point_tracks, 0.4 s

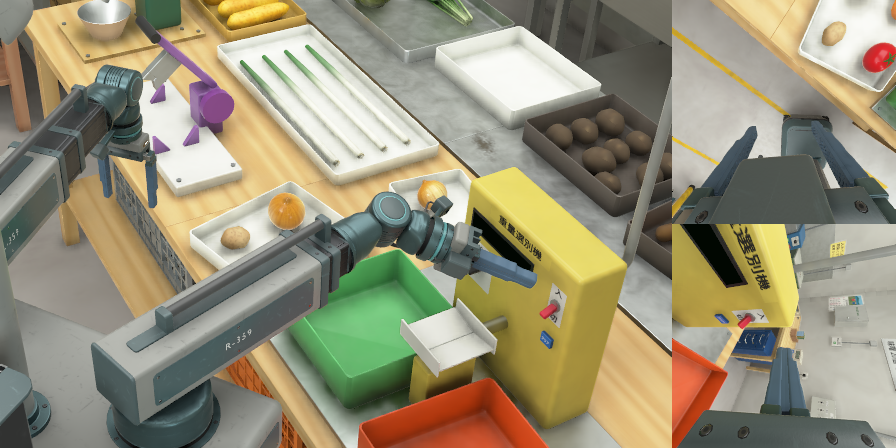R 290 83 1634, 92 38 14, 35 -58 -74, 0. L -383 -53 2010, -4 78 62, 95 22 -21, 80. Camera 1432, 4 -78 -62
0: (455.0, 248.4, 1.617)
1: (523.2, 281.5, 1.642)
2: (529.6, 274.3, 1.627)
10: (123.8, 141.2, 1.935)
11: (153.8, 200.3, 1.999)
12: (104.8, 188.8, 2.020)

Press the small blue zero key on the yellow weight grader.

0: (451.1, 271.5, 1.646)
1: (518.8, 302.8, 1.670)
2: (525.0, 295.8, 1.655)
10: (126.0, 163.2, 1.964)
11: (155.5, 220.8, 2.029)
12: (107.2, 209.2, 2.050)
